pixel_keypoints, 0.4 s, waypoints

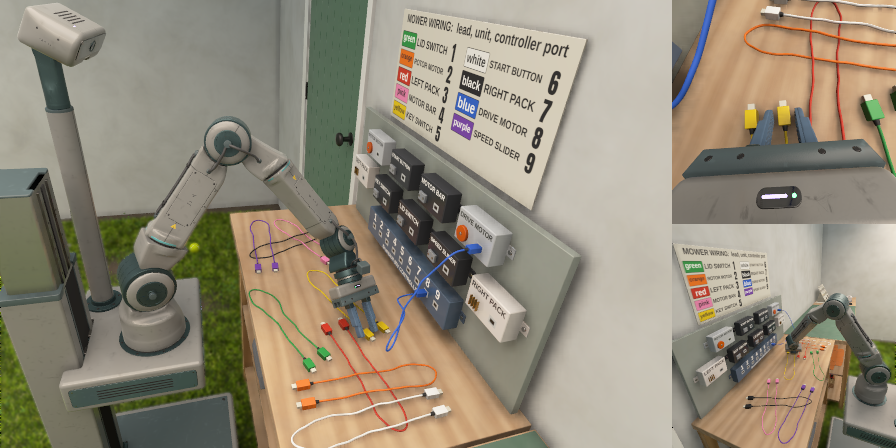R 74 255 1054, 32 94 -11, -82 21 -53, 30. Base. Camera 1562, 7 -87 -48

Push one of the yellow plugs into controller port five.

R514585500532653493526658508 B500500500
